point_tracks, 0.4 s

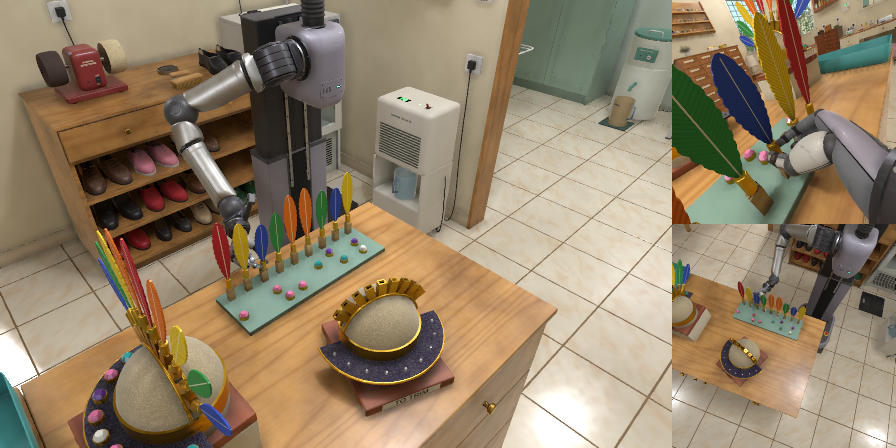R -187 98 1186, 81 56 -18, -51 51 -69, 3, tips 13 28 104, 13 49 105, 5 36 61, -9 34 54. Base. Camera 839, -1 -81 -58
0: (223.2, 235.3, 1.208)
1: (262.9, 259.9, 1.194)
2: (257.2, 265.1, 1.178)
3: (0.013, 0.028, 0.104)
4: (0.013, 0.049, 0.105)
5: (0.005, 0.036, 0.061)
6: (-0.009, 0.034, 0.054)
base: (0.000, 0.000, 0.000)

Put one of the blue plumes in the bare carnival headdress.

0: (220.8, 223.1, 1.187)
1: (260.6, 248.5, 1.172)
2: (255.5, 253.0, 1.158)
3: (0.014, 0.039, 0.101)
4: (0.015, 0.039, 0.101)
5: (0.005, 0.037, 0.056)
6: (-0.009, 0.034, 0.051)
